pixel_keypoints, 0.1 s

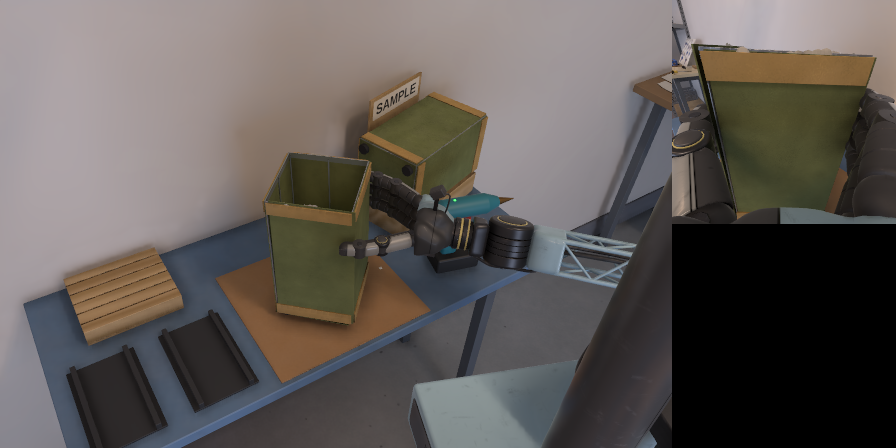R 46 -14 1159, -97 -17 15, 23 -63 74, 152, tips 0 -95 174, 30 92 177, 0 93 176, -30 93 176. Base. Camera 986, 3 -76 -65

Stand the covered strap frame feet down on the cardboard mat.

R585504501514531503531450499t500516506i500488505m500494503r500492504 B500500500
